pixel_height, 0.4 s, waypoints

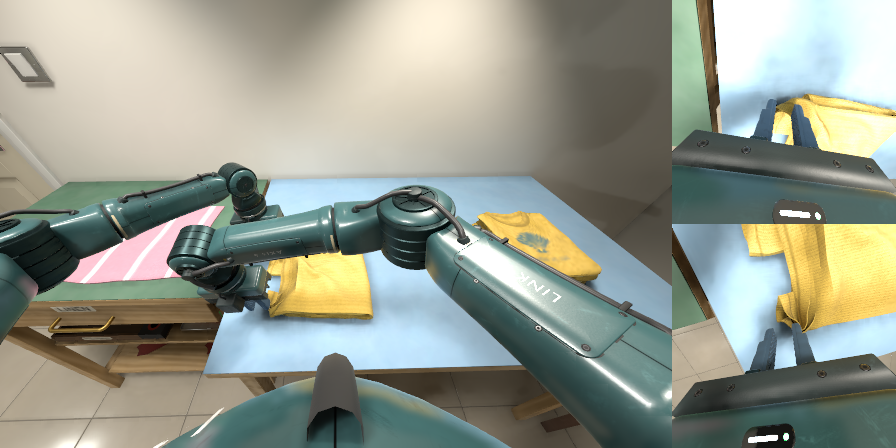R -165 454 260, 16 97 16, 99 -16 -2, 23. L -168 453 421, 16 99 2, 99 -16 2, 23. Base. Head 0 41. Camera 625, 0 66 75, 100 0 0

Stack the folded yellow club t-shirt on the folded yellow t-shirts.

R246302174500497516500 L262246174499500517500 B500500500
